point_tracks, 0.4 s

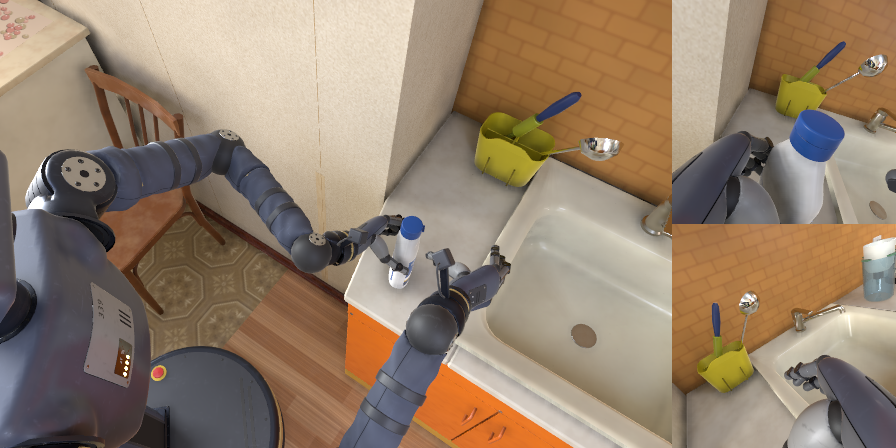R 231 56 873, -5 -40 92, 100 -6 3, 96, tips 15 -12 123, 21 106 124, 4 106 125, -13 107 122, -28 104 102. L 146 53 983, 79 47 39, -26 83 -49, 74, tips 15 -2 124, 21 -90 126, 4 -92 125, -12 -91 122, -28 -95 107. Camera 1787, 0 -51 -86
0: (485.4, 288.3, 0.764)
1: (431.1, 255.6, 0.872)
2: (494.5, 251.8, 0.875)
3: (0.015, -0.012, 0.123)
4: (0.021, 0.106, 0.124)
5: (0.004, 0.106, 0.125)
6: (-0.013, 0.107, 0.122)
7: (-0.028, 0.104, 0.102)
10: (361.2, 220.9, 0.937)
11: (402.1, 269.3, 0.960)
12: (411.0, 229.7, 1.006)
13: (0.015, -0.002, 0.124)
14: (0.021, -0.090, 0.126)
15: (0.004, -0.092, 0.125)
16: (-0.012, -0.091, 0.122)
17: (-0.028, -0.095, 0.107)

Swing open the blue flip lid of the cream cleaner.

0: (484.0, 278.7, 0.780)
1: (430.4, 248.1, 0.887)
2: (492.5, 243.8, 0.892)
10: (361.1, 220.7, 0.937)
11: (402.9, 265.2, 0.964)
12: (410.1, 233.1, 1.001)
13: (0.017, -0.040, 0.119)
14: (0.021, -0.078, 0.126)
15: (0.004, -0.085, 0.125)
16: (-0.013, -0.085, 0.122)
17: (-0.027, -0.089, 0.109)
